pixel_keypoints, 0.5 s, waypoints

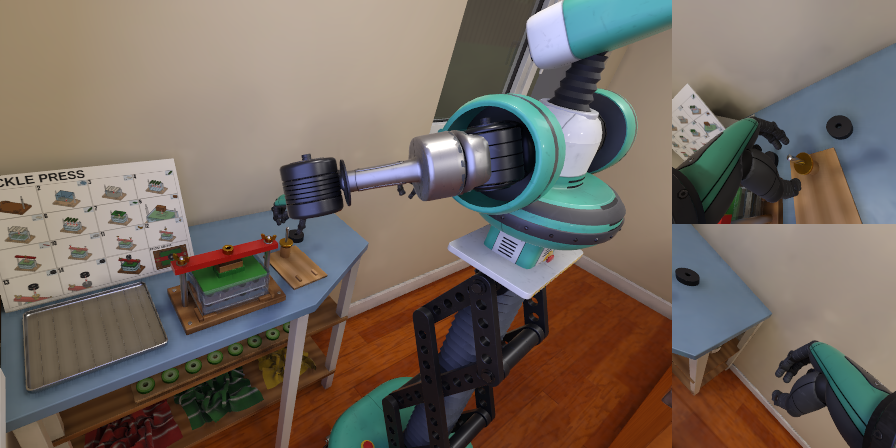R 251 -109 1336, -15 84 51, -76 -43 48, 18, tips 15 30 125, 24 63 125, 6 63 126, -10 40 66, -21 39 60. L -134 3 1102, -16 84 51, 81 41 -42, 54, tips 15 -12 124, 24 -81 126, 6 -81 125, -10 -40 66, -22 -39 60. Base. Camera 718, 15 -84 -52

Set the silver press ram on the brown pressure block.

R578406500575457498564449502t500499500m500501500r500500500l500500500 L455472534461532531440514533t500500500i500500500m500500500r500500500l501500500 B500500500
